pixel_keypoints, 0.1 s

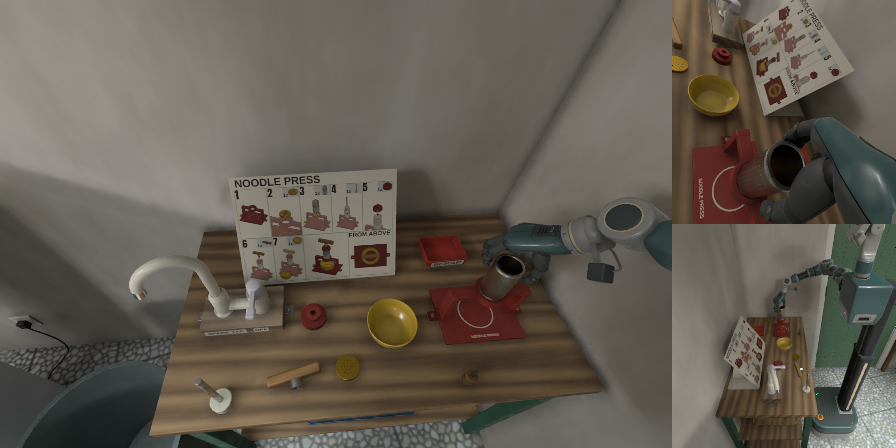R 363 96 640, 0 67 74, -80 -44 41, 66, tips 15 6 124, 24 87 125, 7 87 126, -9 40 66, -21 39 60. Base. Camera 1543, 0 -67 -75

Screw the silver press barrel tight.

R696511500689570522647562480t499500500i500500500m500501500r500500500l501500500 B500500500
